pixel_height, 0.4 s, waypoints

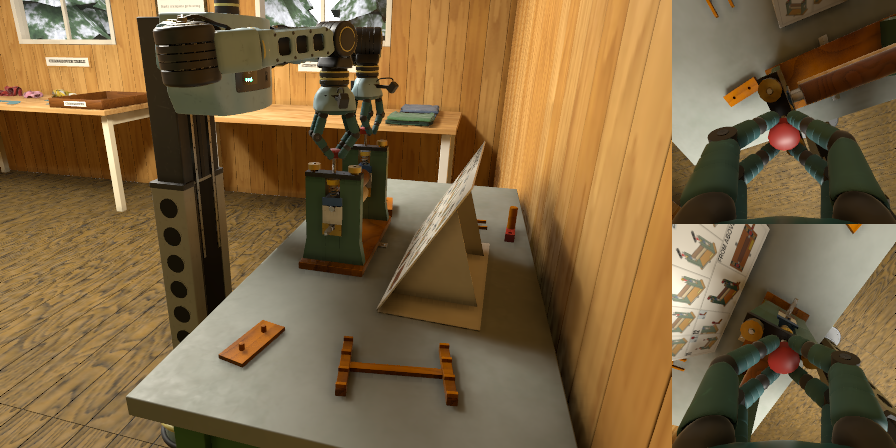R -3 211 982, 0 100 0, -97 0 -23, 8, tips 19 -12 130, 19 12 130, -19 12 130, -19 -12 130. L 82 211 1270, 0 100 1, -62 1 -78, 7, tips 20 11 130, 19 -13 130, -19 -12 130, -19 12 130. Base. Camera 481, 0 36 93, 100 -1 0

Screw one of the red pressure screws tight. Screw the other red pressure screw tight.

R333150271500627500492t499508497i500486494m500486494r500515493 L365128270500627501493t499492497i500514494m500513494r500486494 B499500500
